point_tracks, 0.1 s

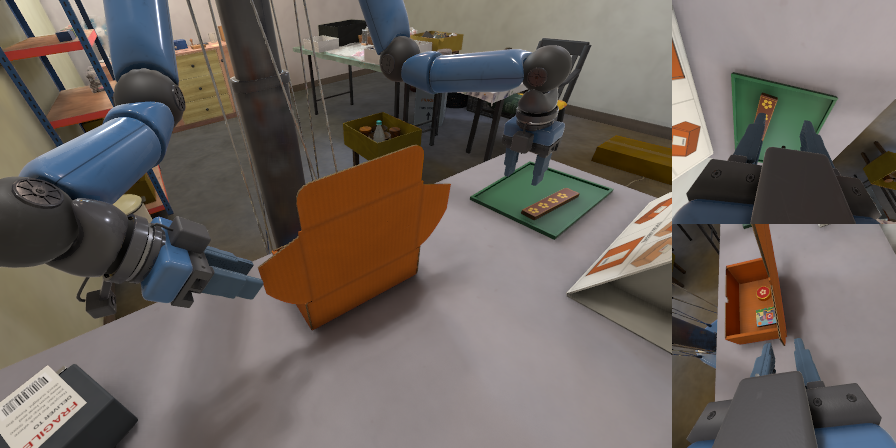R -121 72 422, 63 33 70, 51 51 -70, 30. L 419 -113 709, 21 72 66, -60 -43 67, 51. Base. Camera 495, -9 -79 -61
0: (149.9, 253.5, 0.338)
1: (238.5, 265.8, 0.439)
2: (250.1, 289.3, 0.404)
10: (533.1, 122.5, 0.631)
11: (507.2, 167.6, 0.733)
12: (538.9, 177.9, 0.686)
base: (0.000, 0.000, 0.000)

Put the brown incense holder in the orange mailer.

0: (150.0, 253.4, 0.338)
1: (238.6, 265.7, 0.439)
2: (250.2, 289.3, 0.404)
10: (551.2, 129.4, 0.646)
11: (524.7, 171.7, 0.750)
12: (555.4, 183.1, 0.701)
